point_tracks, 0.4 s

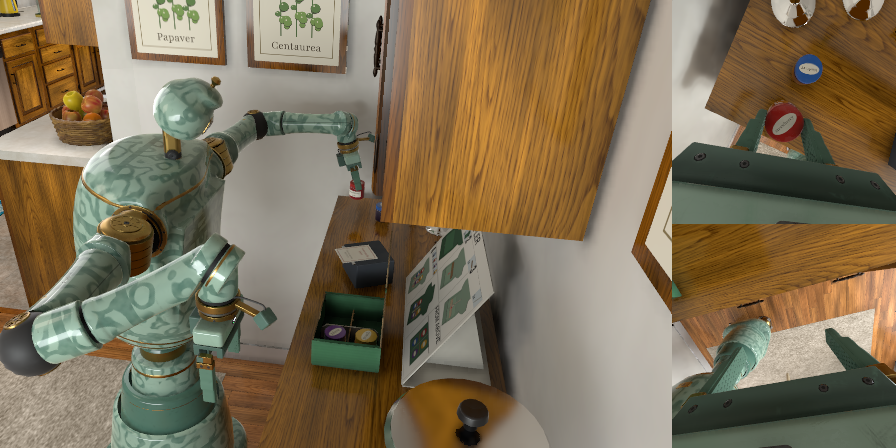R -191 243 936, -5 88 47, -16 45 -88, 110. L 69 -136 1841, 22 85 49, 13 47 -87, 48. Base. Camera 859, 4 -88 -47
0: (218.0, 309.8, 0.880)
1: (233.9, 342.8, 0.993)
2: (208.0, 395.7, 0.879)
10: (348.5, 149.0, 1.782)
11: (357.6, 186.2, 1.811)
12: (354.3, 177.9, 1.870)
base: (0.000, 0.000, 0.000)

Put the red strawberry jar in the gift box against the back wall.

0: (218.1, 310.0, 0.880)
1: (234.0, 343.0, 0.993)
2: (208.0, 395.9, 0.879)
10: (349.8, 152.0, 1.689)
11: (358.8, 190.7, 1.721)
12: (356.6, 183.1, 1.772)
